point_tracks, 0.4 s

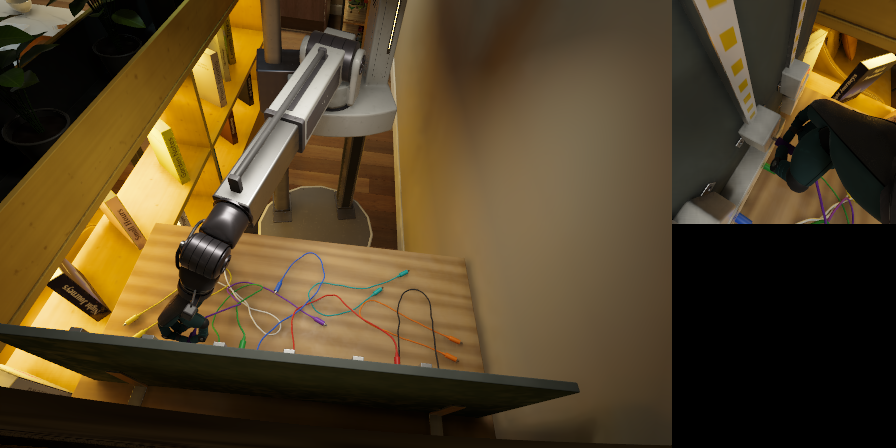R -302 250 705, 21 85 49, -98 14 17, 0, tips 19 37 104, 19 57 103, 7 32 70, -7 28 64, -17 31 56. Base. Camera 899, 9 -58 -81
0: (166.0, 299.4, 0.647)
1: (196.0, 341.0, 0.704)
2: (187.4, 341.7, 0.707)
3: (0.019, 0.037, 0.104)
4: (0.019, 0.057, 0.103)
5: (0.007, 0.032, 0.070)
6: (-0.007, 0.028, 0.064)
7: (-0.017, 0.031, 0.056)
base: (0.000, 0.000, 0.000)

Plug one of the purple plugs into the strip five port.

0: (165.1, 301.6, 0.645)
1: (195.4, 343.0, 0.702)
2: (186.8, 343.7, 0.705)
3: (0.023, 0.064, 0.082)
4: (0.025, 0.035, 0.084)
6: (-0.008, 0.028, 0.063)
7: (-0.016, 0.031, 0.057)
